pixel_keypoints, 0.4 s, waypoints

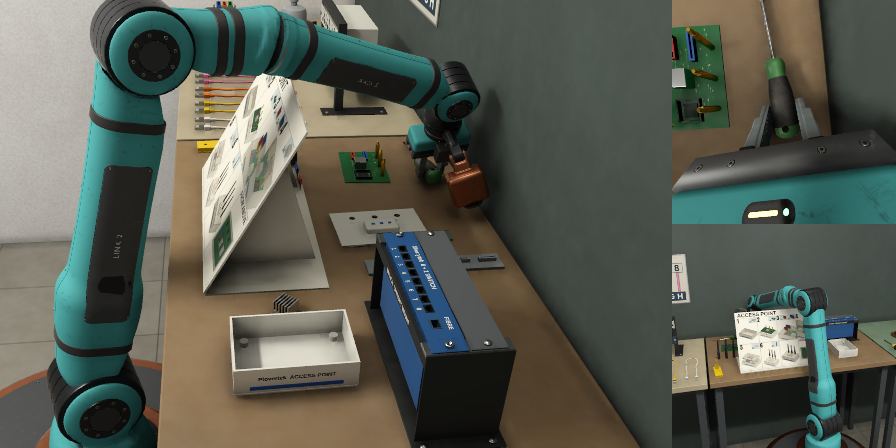R 189 -110 1458, -6 55 84, 97 -16 17, 33. Base. Camera 660, 5 -86 -51

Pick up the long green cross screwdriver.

R604356499583417500602412498 B500500500
